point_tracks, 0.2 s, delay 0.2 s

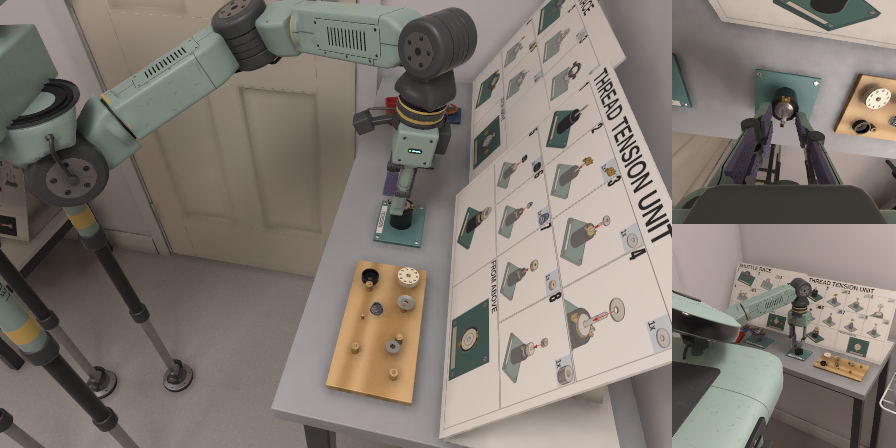R 97 -44 706, -9 68 73, -10 73 -68, 30. Camera 529, -2 -71 -70
0: (413.3, 131.5, 0.618)
1: (397.1, 184.1, 0.723)
2: (396.9, 205.8, 0.689)

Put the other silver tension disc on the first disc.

0: (415.0, 116.7, 0.601)
1: (398.1, 172.7, 0.706)
2: (397.9, 194.5, 0.672)
